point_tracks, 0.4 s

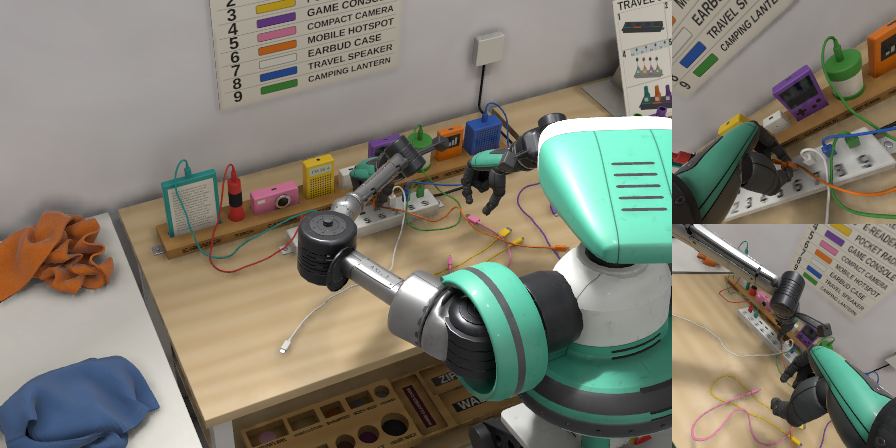R 268 -39 1753, -13 81 58, -69 -49 53, 14, tips 15 26 124, 15 67 125, 6 44 74, -10 40 66, -21 39 59. L 86 -51 1938, 1 72 69, 54 58 -61, 0, tips 13 -38 123, 17 -55 125, 7 -45 63, -10 -43 56, -21 -42 51. Base. Camera 1324, 1 -74 -67
0: (491.7, 147.8, 1.684)
1: (484.4, 206.4, 1.744)
2: (470.4, 197.8, 1.762)
3: (0.015, 0.026, 0.124)
4: (0.015, 0.067, 0.125)
5: (0.006, 0.044, 0.074)
6: (-0.010, 0.040, 0.066)
7: (-0.021, 0.039, 0.059)
10: (377.7, 153.8, 1.855)
11: (379.0, 201.0, 1.932)
12: (373.5, 195.6, 1.944)
13: (0.013, -0.038, 0.123)
14: (0.017, -0.055, 0.125)
15: (0.007, -0.045, 0.063)
16: (-0.010, -0.043, 0.056)
17: (-0.021, -0.042, 0.051)
base: (0.000, 0.000, 0.000)

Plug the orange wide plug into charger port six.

0: (491.3, 147.7, 1.685)
1: (484.0, 206.2, 1.745)
2: (470.2, 197.7, 1.763)
5: (0.006, 0.043, 0.074)
7: (-0.022, 0.040, 0.059)
10: (377.4, 159.6, 1.865)
11: (378.6, 206.7, 1.941)
12: (373.2, 201.3, 1.953)
13: (0.018, -0.063, 0.113)
14: (0.021, -0.028, 0.112)
